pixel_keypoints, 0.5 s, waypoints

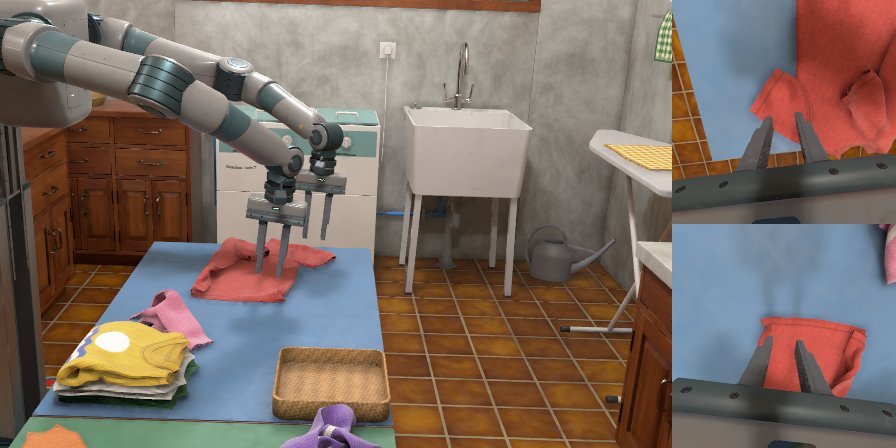R -152 102 1766, -15 95 29, -99 -16 3, 36. L -57 26 2029, -12 96 27, -99 -10 -10, 36. Base. Camera 1476, 3 -95 -30

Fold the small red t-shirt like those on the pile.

R441493500453568500429566501 L489452496477518500498519496 B500500500
